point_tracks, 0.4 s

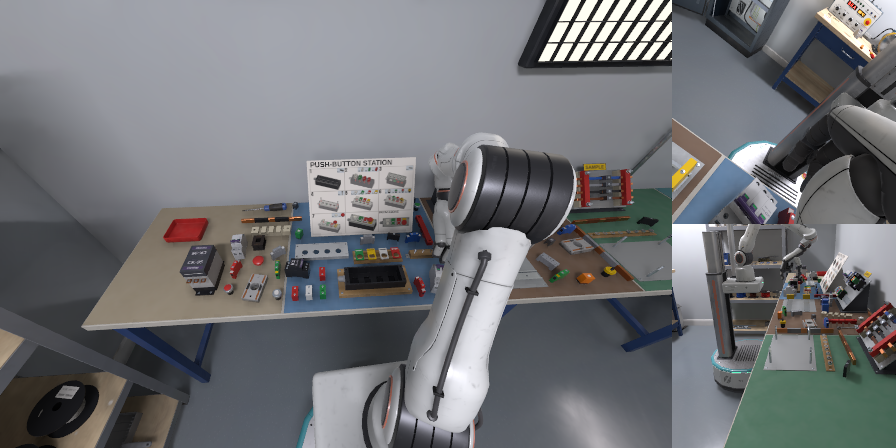R 347 106 741, 2 71 71, 12 70 -70, 58, tips 21 12 177, 21 121 178, 9 62 106, -14 57 94, -30 56 84. Base. Head -7 45. Camera 1587, 0 -71 -71
0: (461.0, 230.8, 0.656)
1: (441.7, 247.5, 0.768)
2: (453.0, 267.8, 0.713)
3: (0.021, 0.012, 0.177)
4: (0.021, 0.121, 0.178)
5: (0.009, 0.062, 0.106)
6: (-0.014, 0.057, 0.094)
7: (-0.030, 0.056, 0.084)
base: (0.000, 0.000, 0.000)
head: (-0.118, 0.784)

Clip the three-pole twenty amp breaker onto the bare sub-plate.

0: (458.7, 233.4, 0.663)
1: (443.4, 249.7, 0.775)
2: (446.1, 269.7, 0.721)
5: (0.009, 0.062, 0.105)
6: (-0.014, 0.057, 0.093)
